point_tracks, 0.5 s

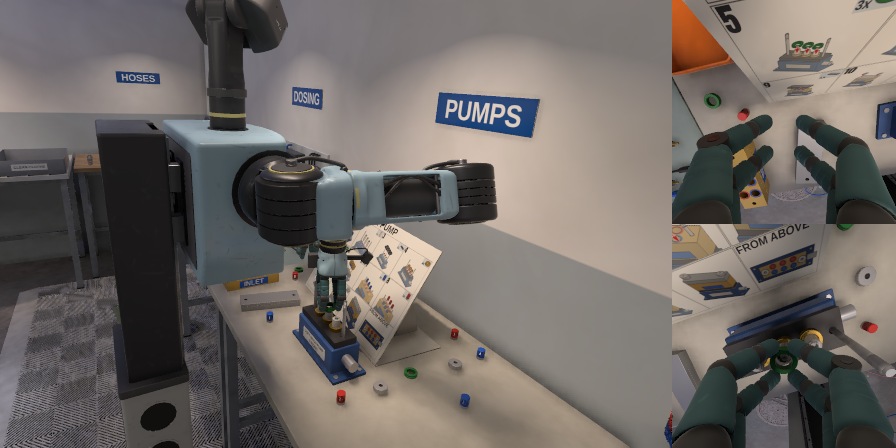R -14 180 941, -5 95 32, 16 33 -93, 7, tips 19 -12 131, 19 11 131, -19 11 131, -19 -12 130. L -86 81 1224, -6 95 31, 28 32 -91, 22, tips 19 19 131, 19 -19 131, -19 -19 131, -19 19 131. Base. Camera 1410, 5 -94 -32
0: (331.3, 253.5, 0.903)
1: (327.9, 299.0, 0.954)
2: (329.6, 305.0, 0.929)
3: (0.019, -0.012, 0.131)
4: (0.019, 0.011, 0.131)
5: (-0.019, 0.011, 0.131)
6: (-0.019, -0.012, 0.130)
10: (307.5, 211.7, 1.187)
11: (307.5, 253.1, 1.205)
12: (304.5, 247.7, 1.244)
13: (0.019, 0.019, 0.131)
14: (0.019, -0.019, 0.131)
15: (-0.019, -0.019, 0.131)
16: (-0.019, 0.019, 0.131)
base: (0.000, 0.000, 0.000)

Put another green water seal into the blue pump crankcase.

0: (331.4, 253.8, 0.903)
1: (328.0, 299.5, 0.953)
2: (329.5, 305.0, 0.930)
3: (0.019, -0.011, 0.130)
4: (0.019, 0.010, 0.130)
5: (-0.019, 0.010, 0.130)
6: (-0.019, -0.010, 0.130)
10: (299.9, 219.0, 1.318)
11: (299.5, 256.2, 1.337)
12: (298.3, 251.1, 1.377)
13: (0.019, 0.020, 0.131)
15: (-0.019, -0.020, 0.131)
